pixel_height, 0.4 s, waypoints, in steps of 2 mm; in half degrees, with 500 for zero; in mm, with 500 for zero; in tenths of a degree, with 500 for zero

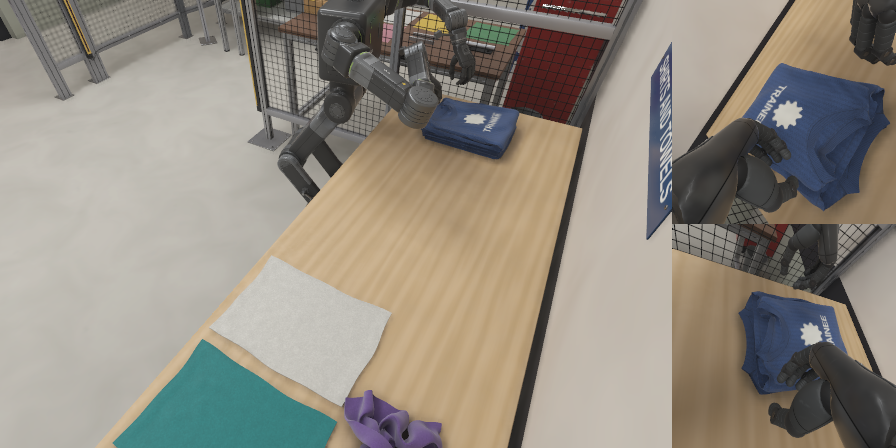R 332 803 1428, -14 99 -6, 90 15 41, 29, tips 16 26 123, 21 69 125, 4 72 125, -12 73 122, -28 76 109. L 493 793 1599, -9 99 12, -54 -15 83, 25, tips 16 -30 123, 21 -67 124, 4 -72 124, -12 -74 122, -27 -76 109. Base. Camera 1761, 0 72 69, 100 0 0

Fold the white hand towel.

R424108480506446496508t500494501i500504501m500500500r500500500l500499500 L471086484494515497512t499509501i500494501m500499501r500500500l500500500 B500500500
